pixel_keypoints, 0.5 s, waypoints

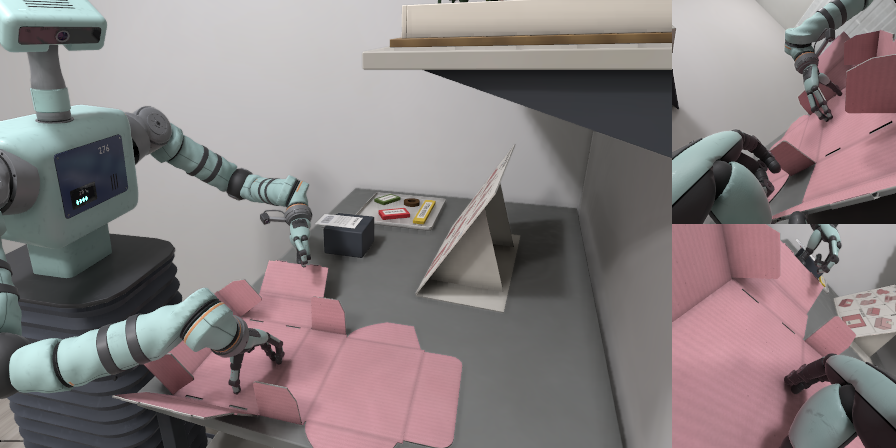R -141 263 845, 5 92 40, 58 -35 73, 81, tips 13 -6 102, 17 90 104, 4 89 105. L -75 98 1076, 13 99 -1, -21 3 98, 27, tips 13 -12 90, 13 -67 91, 5 -36 63. Base. Camera 578, -3 -92 -39

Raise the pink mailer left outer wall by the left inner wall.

R413644508399754506439705506t504500500i500500500m500508500 L454471470460553467463551460t502501500i500501500m500499500 B500500500
